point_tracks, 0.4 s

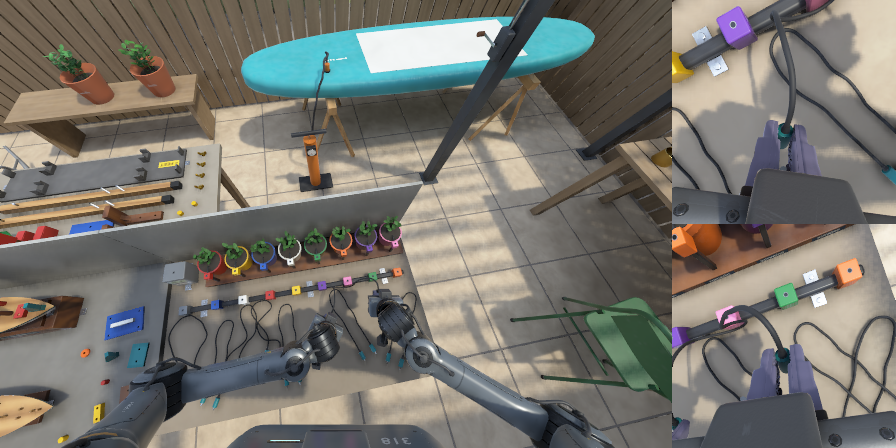R 142 241 755, -2 0 100, 100 0 2, 13. L -28 335 781, 2 14 99, 89 44 -9, 13. Base. Head 0 66. Camera 953, 0 -41 -91
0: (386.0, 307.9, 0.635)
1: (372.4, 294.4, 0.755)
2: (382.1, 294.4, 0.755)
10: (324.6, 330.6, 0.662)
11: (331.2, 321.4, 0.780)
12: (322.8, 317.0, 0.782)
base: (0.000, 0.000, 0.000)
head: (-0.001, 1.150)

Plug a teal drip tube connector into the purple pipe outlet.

0: (382.5, 281.6, 0.666)
1: (371.7, 262.6, 0.780)
2: (377.4, 262.4, 0.781)
10: (314.5, 317.7, 0.685)
11: (324.7, 297.5, 0.801)
12: (319.5, 295.6, 0.802)
